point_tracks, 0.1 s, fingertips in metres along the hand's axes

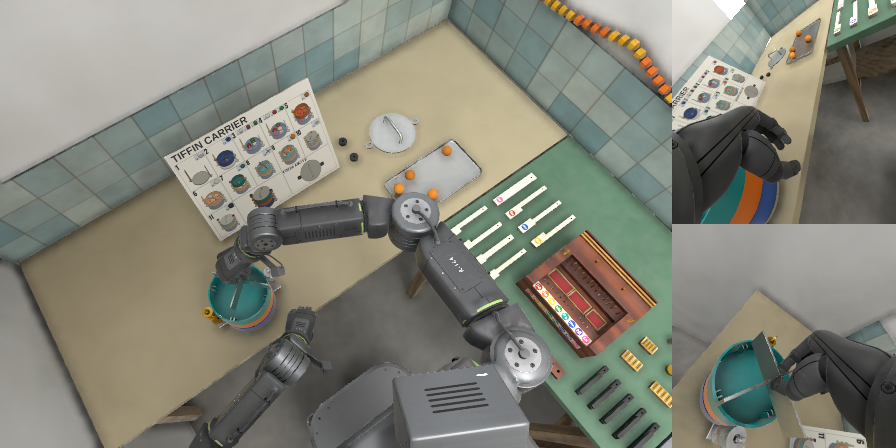R -222 125 1036, 1 38 92, -91 38 -15, 0, tips 12 29 104, 15 45 106, 5 37 56, -9 35 50, -17 31 46. L -64 250 1081, 0 37 93, -19 91 -36, 24, tips 13 -21 104, 17 -57 105, 4 -58 105, -10 -58 102, -23 -60 92. Base. Camera 2026, 0 -37 -93
0: (225.7, 261.9, 0.926)
1: (242.1, 276.1, 1.038)
2: (233.9, 279.5, 1.035)
3 thumb: (0.012, 0.029, 0.104)
4 index: (0.015, 0.045, 0.106)
5 middle: (0.005, 0.037, 0.056)
6 ring: (-0.009, 0.035, 0.050)
7 little: (-0.017, 0.031, 0.046)
10: (305.0, 318.9, 0.969)
11: (306.1, 336.9, 1.073)
12: (310.1, 318.5, 1.089)
13 thumb: (0.013, -0.021, 0.104)
14 index: (0.017, -0.057, 0.105)
15 middle: (0.004, -0.058, 0.105)
16 ring: (-0.010, -0.058, 0.102)
17 little: (-0.023, -0.060, 0.092)
base: (0.000, 0.000, 0.000)

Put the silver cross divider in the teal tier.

0: (220.2, 271.7, 0.942)
1: (236.5, 284.3, 1.054)
2: (228.6, 288.4, 1.051)
3 thumb: (0.013, 0.037, 0.102)
4 index: (0.016, 0.037, 0.103)
6 ring: (-0.009, 0.035, 0.049)
7 little: (-0.016, 0.031, 0.047)
10: (305.0, 319.0, 0.969)
11: (306.1, 337.0, 1.073)
12: (310.1, 318.5, 1.089)
17 little: (-0.023, -0.059, 0.092)
